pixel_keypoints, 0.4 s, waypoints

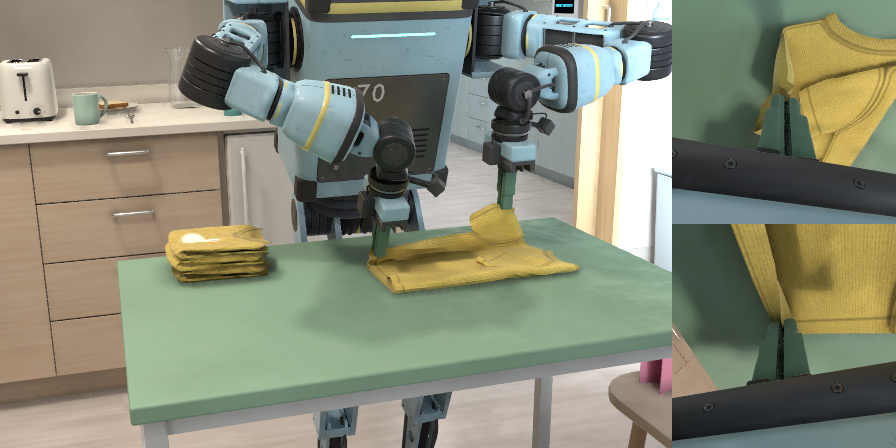R 76 42 1486, -8 83 56, 26 56 -79, 3. L 310 -41 1538, 0 93 36, 28 35 -89, 3. Base. Camera 469, -2 -97 -26

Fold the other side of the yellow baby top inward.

R554458483542530492547545490 L686384470682484471675475475 B500500500
